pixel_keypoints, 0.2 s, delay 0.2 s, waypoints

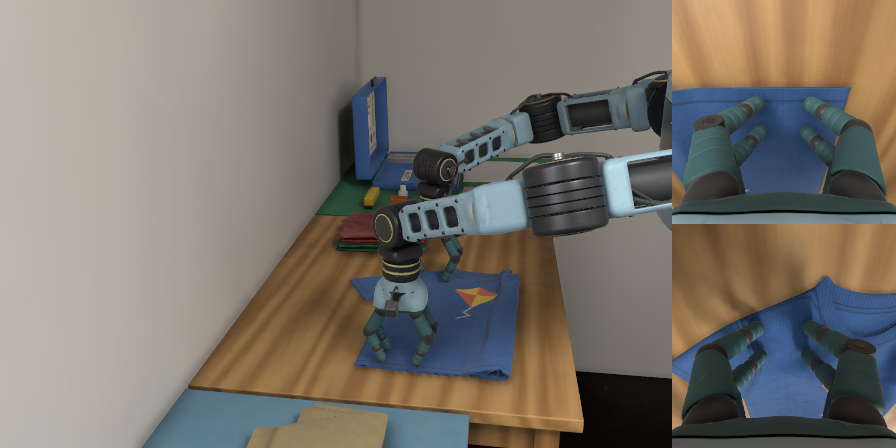R 200 96 1564, 2 95 33, 96 7 -27, 40, tips 18 -28 131, 19 28 131, -19 28 132, -19 -28 131. L 106 208 1246, 3 94 33, -96 -6 26, 40, tips 19 28 131, 19 -28 131, -19 -28 131, -19 28 131. Base. Camera 624, -3 -95 -33

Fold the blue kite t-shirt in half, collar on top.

R596489501580570502611574501t500500500i500501501m500500500r500500500 L563592501544688502582695501t500501500i500500500m500500500r500500500 B500500500
